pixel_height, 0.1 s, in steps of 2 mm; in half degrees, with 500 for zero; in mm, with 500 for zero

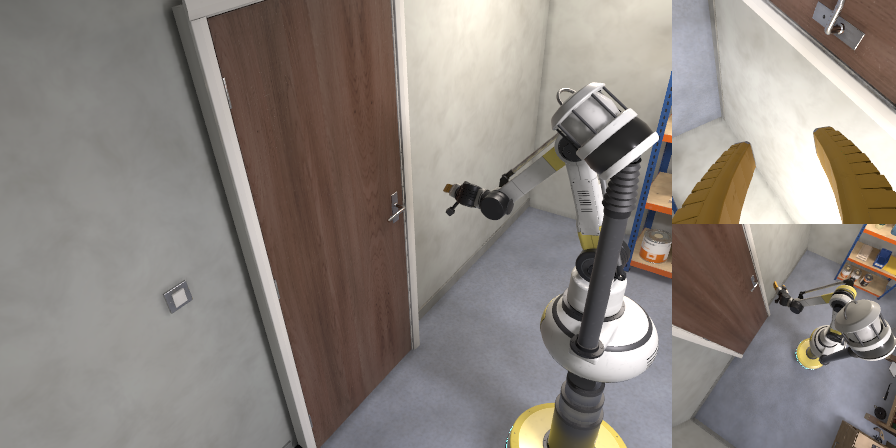R 340 1045 1683, -1 49 87, -83 -48 27, 61. Camera 2232, -7 56 83, 99 13 0

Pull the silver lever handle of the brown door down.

R446197581494493517499
